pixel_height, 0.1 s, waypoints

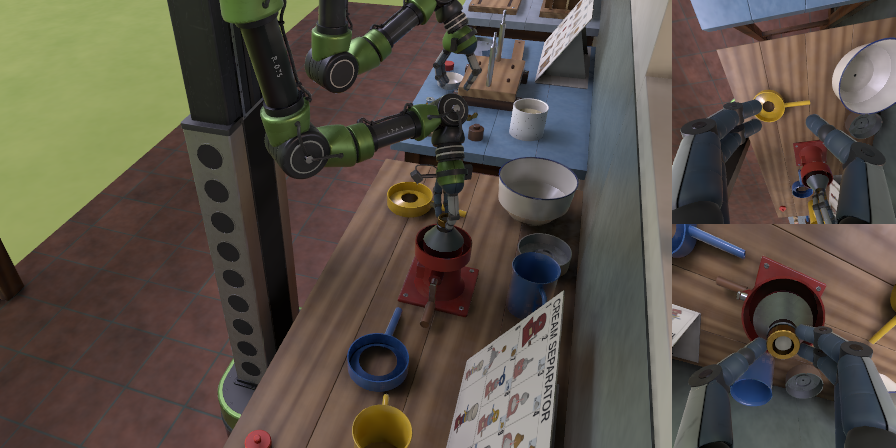R 222 820 1057, 1 100 0, -11 0 99, 30, tips 0 -27 145, 12 21 147, -12 21 147. L 300 691 1481, 0 100 0, 82 1 -57, 48, tips 0 33 145, 12 -32 147, -12 -32 147. Base. Camera 1041, -2 62 79, 100 3 0

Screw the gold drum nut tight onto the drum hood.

R445216222500441500503t500499500i500500500m500501500 L455081350500501499501i500499500m500499500 B500500500
